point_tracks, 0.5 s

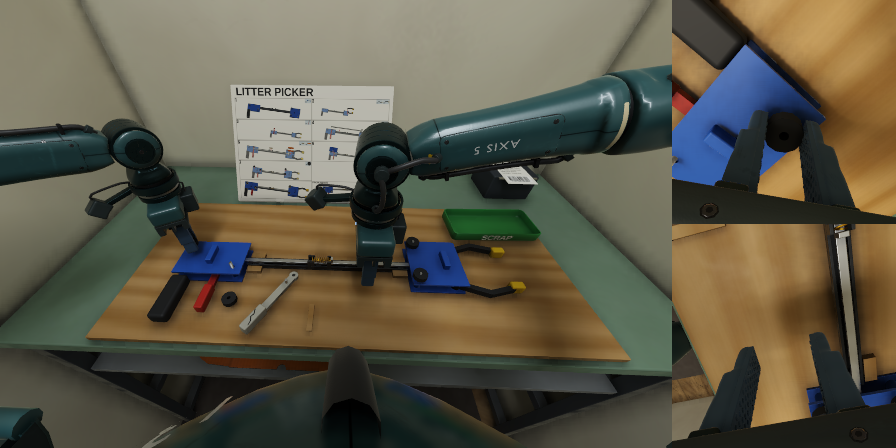R 53 75 428, 0 73 68, 4 -68 73, 38. L -299 35 509, 0 73 68, -48 -60 64, 25. Base. Head 2 43. Camera 440, 0 -73 -68
0: (373.1, 213.8, 0.347)
1: (366.9, 281.0, 0.407)
2: (365.2, 253.7, 0.450)
10: (160.7, 192.3, 0.427)
11: (188.0, 233.2, 0.523)
12: (190.1, 247.4, 0.494)
base: (0.000, 0.000, 0.000)
head: (0.041, 0.751)

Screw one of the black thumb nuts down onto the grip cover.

0: (345.1, 216.7, 0.345)
1: (346.9, 283.9, 0.405)
2: (339.2, 256.8, 0.447)
10: (163.0, 196.3, 0.434)
11: (190.2, 239.8, 0.522)
12: (190.9, 246.1, 0.509)
